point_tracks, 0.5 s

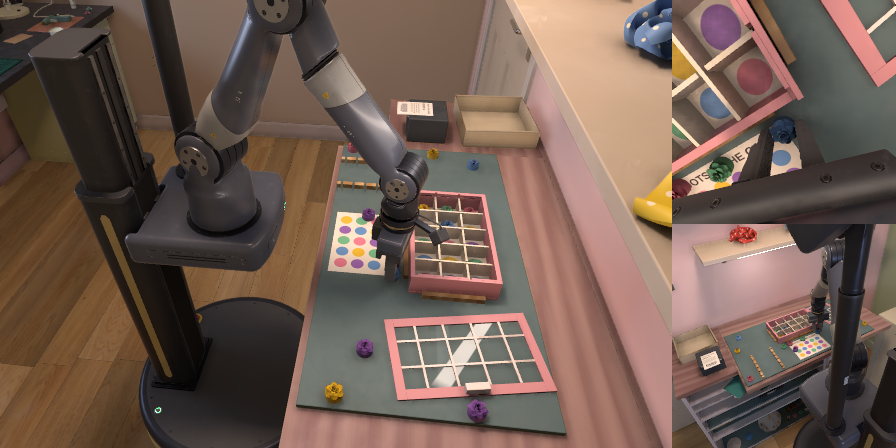R 113 89 961, -1 75 66, -37 61 -70, 28. Base. Camera 734, 0 -75 -66
0: (397.3, 222.5, 0.881)
1: (395.2, 259.7, 0.978)
2: (388.2, 276.1, 0.944)
base: (0.000, 0.000, 0.000)

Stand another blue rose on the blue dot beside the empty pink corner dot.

0: (399.2, 206.3, 0.856)
1: (396.6, 246.5, 0.951)
2: (389.9, 262.0, 0.919)
